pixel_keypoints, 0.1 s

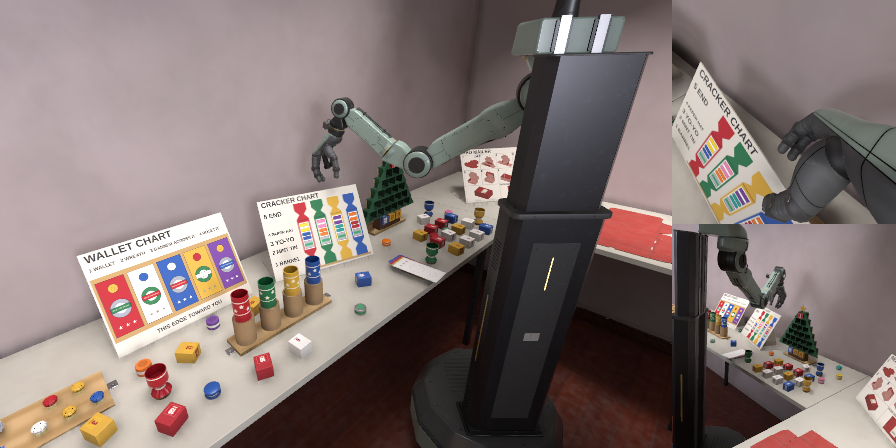R -31 -190 1385, 20 97 12, -73 7 68, 62, tips 20 15 149, 30 96 150, 8 97 150, -14 48 80. Base. Camera 727, -2 -91 -42

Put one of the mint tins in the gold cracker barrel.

R487384541502423533487430541t500499500m500500500r500500500
